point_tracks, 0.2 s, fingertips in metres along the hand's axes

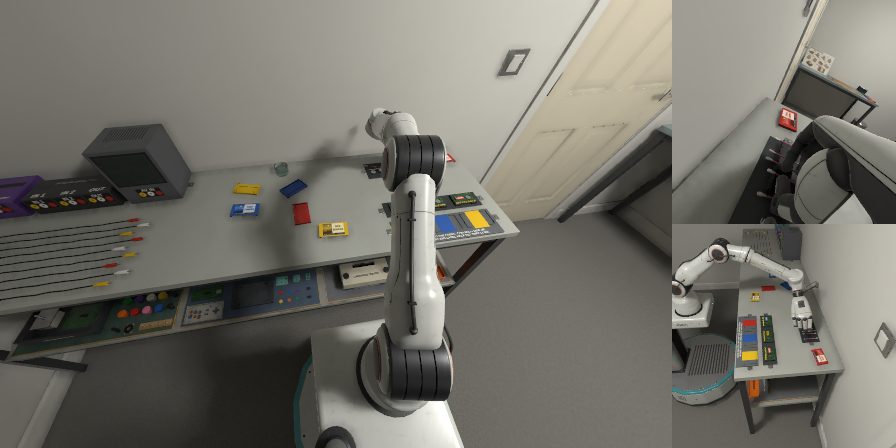R 297 -260 1004, 7 45 89, 99 -16 0, 0, tips 24 52 155, 26 82 157, 9 62 105, -14 57 94, -30 56 85. Base. Camera 636, 0 -63 -78
0: (407.9, 143.5, 0.898)
1: (400.0, 164.6, 1.004)
2: (404.4, 163.9, 1.004)
3 thumb: (0.024, 0.052, 0.155)
4 index: (0.026, 0.082, 0.157)
5 middle: (0.009, 0.062, 0.105)
6 ring: (-0.014, 0.057, 0.094)
7 little: (-0.030, 0.056, 0.085)
base: (0.000, 0.000, 0.000)

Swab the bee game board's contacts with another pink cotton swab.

0: (407.8, 144.6, 0.901)
1: (399.9, 165.4, 1.008)
2: (404.3, 164.7, 1.008)
6 ring: (-0.014, 0.057, 0.093)
7 little: (-0.030, 0.056, 0.084)
